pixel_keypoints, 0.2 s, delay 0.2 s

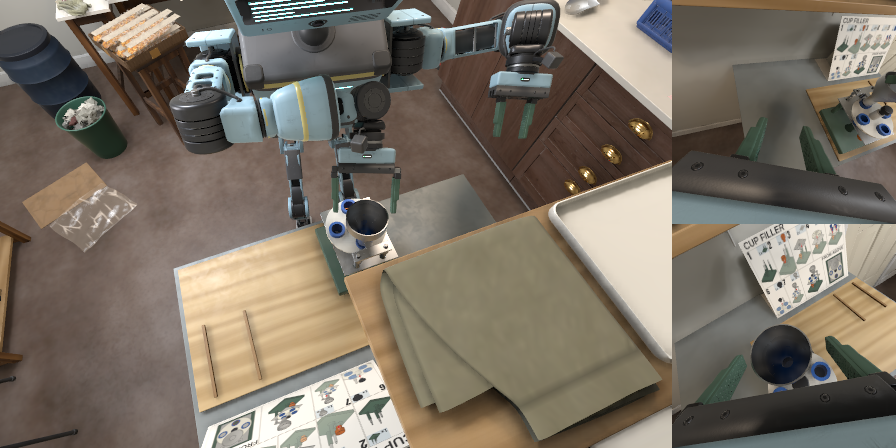R 60 -37 687, -1 96 28, -100 -2 2, 110. L 394 -207 734, -7 97 25, -99 -8 6, 46. Base. Camera 900, 0 -46 -89

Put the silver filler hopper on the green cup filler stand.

R494359447526452452462450452 L683277500
